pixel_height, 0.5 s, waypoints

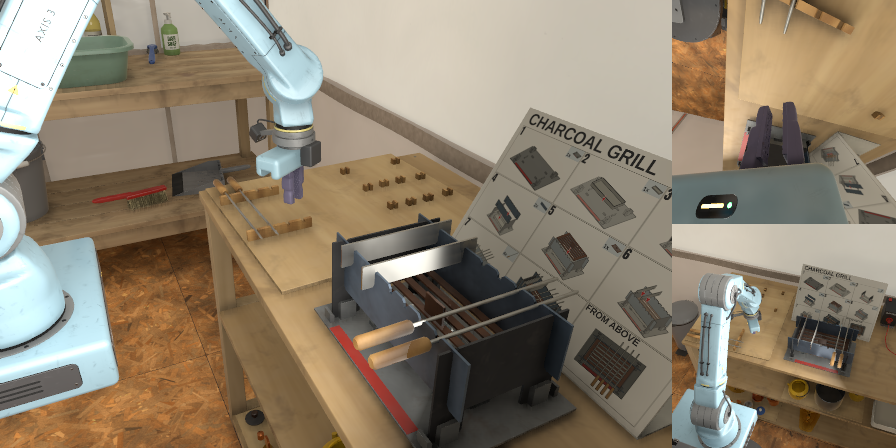R -66 382 829, 0 100 0, 51 0 86, 14. Base. Camera 510, 0 47 88, 100 -1 0

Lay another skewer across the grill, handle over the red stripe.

R253179078500555500500 B500500500
